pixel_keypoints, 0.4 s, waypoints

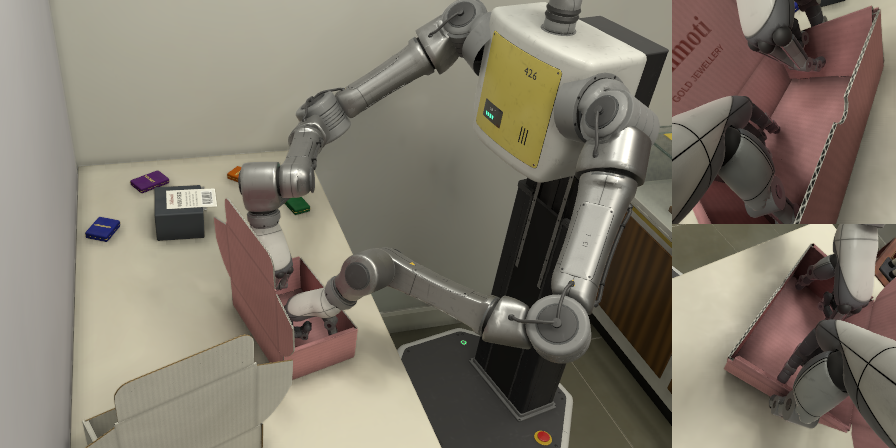R -136 118 1517, -23 58 78, 41 79 -46, 7, tips 16 32 133, 18 64 132, 7 47 74, -11 44 66. L -62 230 1430, -6 82 57, 99 14 -8, 75, tips 9 11 132, 16 -114 134, 7 -47 80, -11 -43 71. Base. Camera 1037, 7 -81 -58

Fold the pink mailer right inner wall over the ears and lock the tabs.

R444541505432581504435592506t501524493i501488497m500500499r500501499 L471610506490683506446672506t501495501i502493496m500500500r500500500 B500500500
